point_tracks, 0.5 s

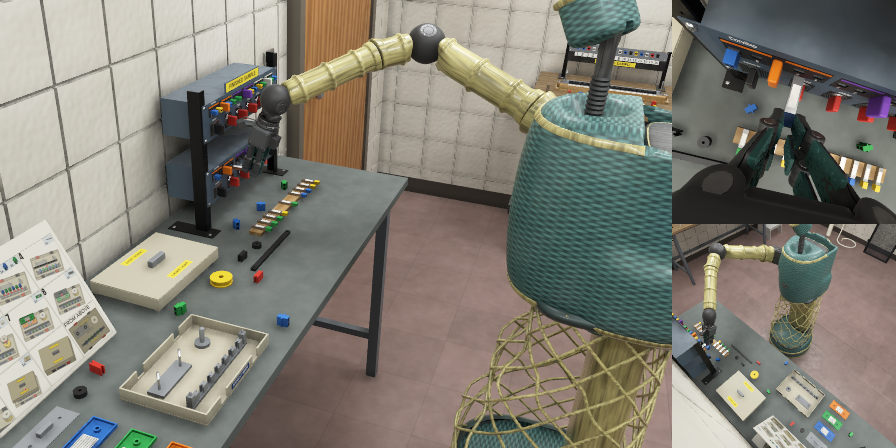R -248 -168 2031, -34 77 53, 34 -43 84, 13. Base. Camera 1851, 4 -89 -46
0: (263.1, 132.4, 1.967)
1: (249.1, 168.5, 2.018)
2: (253.9, 164.5, 2.045)
base: (0.000, 0.000, 0.000)

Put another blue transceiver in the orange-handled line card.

0: (257.2, 132.1, 1.973)
1: (244.0, 167.2, 2.028)
2: (247.0, 164.9, 2.045)
